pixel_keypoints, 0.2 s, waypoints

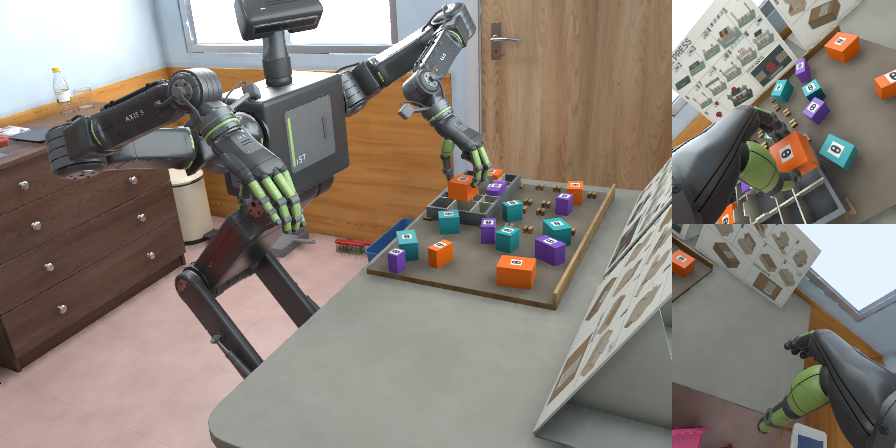R -105 -15 1051, 10 91 41, 79 18 -58, 96, tips 15 -12 123, 21 106 124, 4 106 125, -13 107 122, -28 104 102. L 282 -100 1477, 10 91 40, -81 -16 57, 45, tips 15 -17 124, 24 -77 126, 7 -77 125, -10 -42 57, -22 -42 51. Camera 658, -10 -91 -41

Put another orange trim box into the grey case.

R422376500 L624353512614427509636431517t501492498i500505500m500503499r500500500l501501501
